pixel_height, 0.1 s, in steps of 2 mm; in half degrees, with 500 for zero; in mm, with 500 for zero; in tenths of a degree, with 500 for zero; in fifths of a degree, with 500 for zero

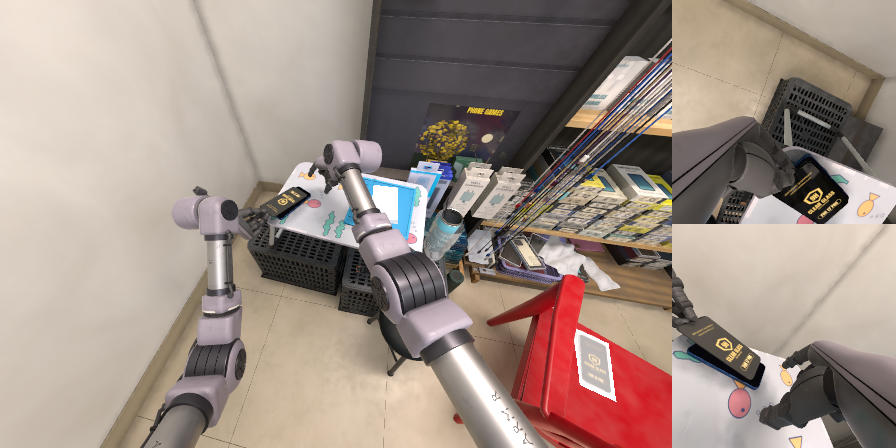R -39 507 543, -12 98 13, -66 -18 73, 35, tips 24 23 127, 26 106 124, 5 41 69, -11 39 62, -27 36 56. L -228 543 450, 62 31 72, 26 -95 18, 0, tips 15 -44 124, 21 -53 126, 5 -52 125, -12 -43 56, -28 -40 51. Base. Head -3 53. Camera 1149, 0 80 60, 100 0 0

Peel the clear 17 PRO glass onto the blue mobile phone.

R323183321500500500530t491470497i499499500m500502504r500501504l500501503 L262212303t505470484i498520490m500514492r500500500l500500501 B500500500
